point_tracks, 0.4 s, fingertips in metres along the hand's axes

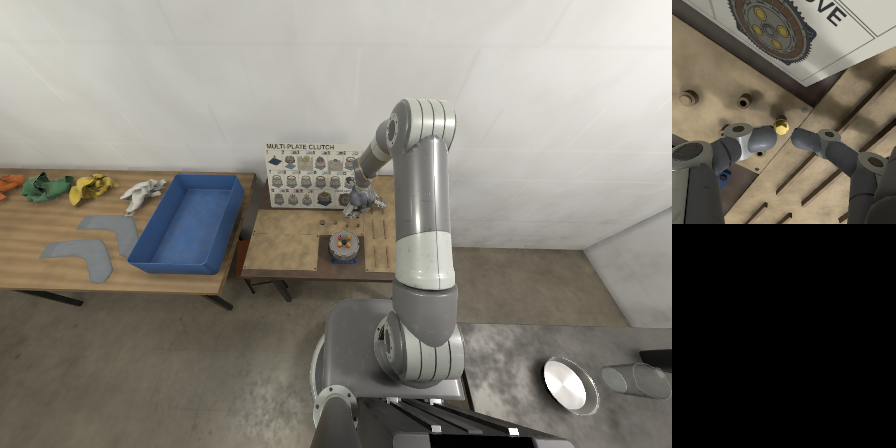R 106 -50 1036, 0 54 84, 87 -42 27, 13, tips 0 -19 158, 30 125 157, 0 17 160, -30 123 158. Camera 873, 0 -55 -84
0: (360.2, 195.4, 0.936)
1: (354.8, 213.7, 1.032)
2: (360.8, 210.7, 1.041)
3 thumb: (0.000, -0.019, 0.158)
4 index: (0.030, 0.125, 0.157)
5 middle: (0.000, 0.017, 0.160)
6 ring: (-0.030, 0.123, 0.158)

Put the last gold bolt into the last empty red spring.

0: (360.1, 196.0, 0.939)
1: (355.0, 214.0, 1.036)
2: (360.4, 211.4, 1.044)
3 thumb: (0.000, -0.016, 0.158)
4 index: (0.030, 0.124, 0.158)
5 middle: (0.000, 0.014, 0.160)
6 ring: (-0.030, 0.125, 0.157)
